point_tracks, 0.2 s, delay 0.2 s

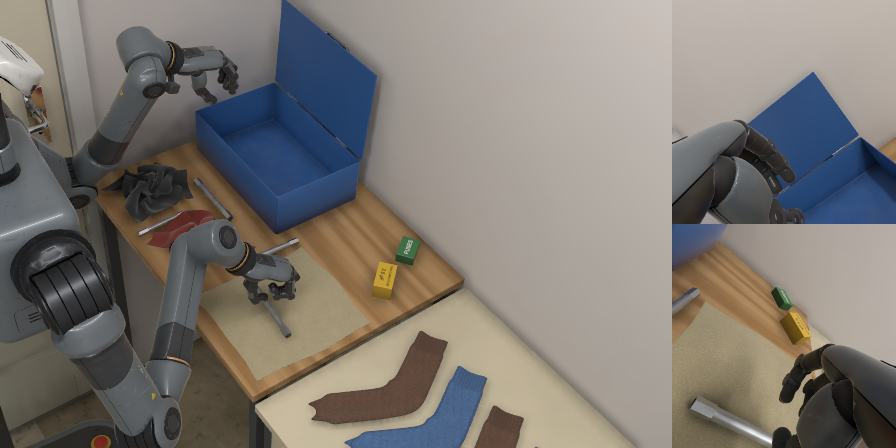R -122 148 1812, 3 78 63, 94 -23 24, 12, tips 17 26 108, 26 66 109, 6 44 74, -13 41 67. L -235 -269 1851, 21 55 81, -77 60 -21, 25, tips 17 -26 124, 25 -68 125, 6 -66 124, -14 -67 121. Base. Camera 2242, 7 -71 -70
0: (269.2, 251.5, 1.736)
1: (265.9, 299.0, 1.808)
2: (281.4, 295.0, 1.815)
3: (0.017, 0.026, 0.108)
4: (0.026, 0.066, 0.109)
5: (0.006, 0.044, 0.074)
6: (-0.013, 0.041, 0.067)
10: (200.5, 50.1, 1.753)
11: (210.9, 97.5, 1.846)
12: (228.4, 85.0, 1.855)
13: (0.017, -0.026, 0.124)
14: (0.025, -0.068, 0.125)
15: (0.006, -0.066, 0.124)
16: (-0.014, -0.067, 0.121)
base: (0.000, 0.000, 0.000)

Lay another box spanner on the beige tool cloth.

0: (269.2, 251.6, 1.736)
1: (265.8, 299.1, 1.808)
2: (281.5, 295.1, 1.816)
6: (-0.013, 0.040, 0.066)
10: (200.6, 50.0, 1.753)
11: (202.5, 103.5, 1.842)
12: (236.7, 79.1, 1.860)
13: (0.017, 0.012, 0.122)
14: (0.029, -0.105, 0.124)
15: (0.006, -0.044, 0.076)
16: (-0.013, -0.039, 0.069)
